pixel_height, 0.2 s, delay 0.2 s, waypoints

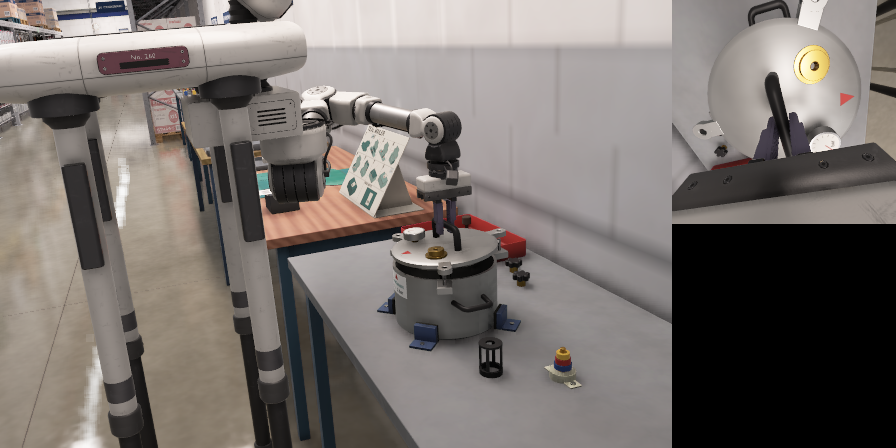R 206 442 1363, -1 100 -1, -96 -1 -29, 16. Base. Camera 660, -3 29 96, 100 9 0

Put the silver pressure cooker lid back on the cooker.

R444234201501502499484 B500500500
